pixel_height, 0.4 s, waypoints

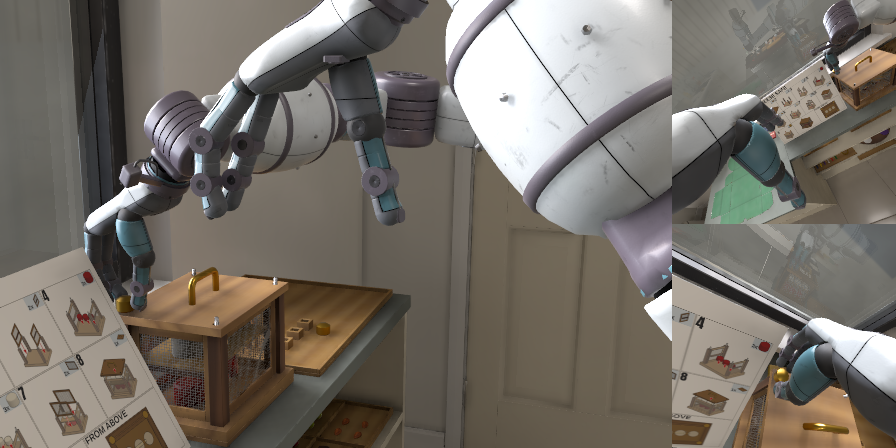R -287 351 1088, 3 100 -1, -83 3 55, 27, tips 21 34 153, 34 82 154, 9 81 154. L -26 133 665, 0 100 -1, 94 0 -33, 119, tips 21 14 152, 30 -130 154, 6 -130 154. Base. Camera 543, 0 23 97, 100 0 0

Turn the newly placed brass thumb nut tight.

R124294191499450500489t500507500i500496500m500495500 L303197410500500500500 B500500500
